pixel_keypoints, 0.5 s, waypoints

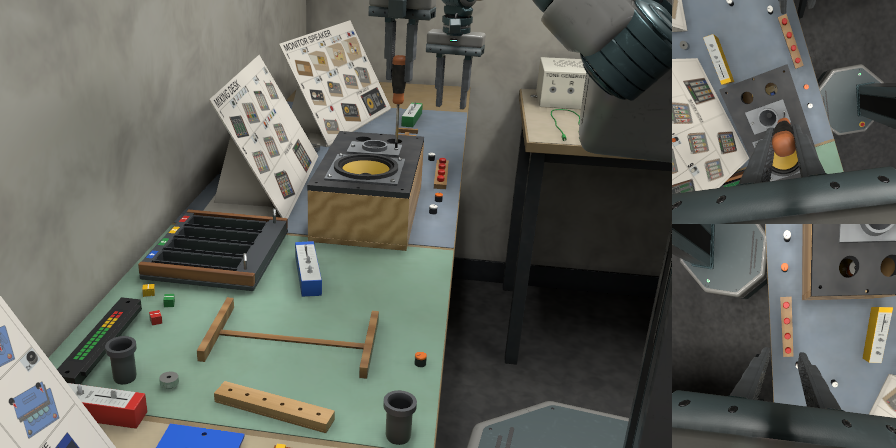R 276 -292 1793, -1 91 42, -94 -16 31, 46. L 133 -314 1569, -1 91 42, 93 16 -34, 29. Base. Camera 1451, 1 -91 -42

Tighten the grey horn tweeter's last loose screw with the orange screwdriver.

R617243500 L564191500564279500560276500 B500500500
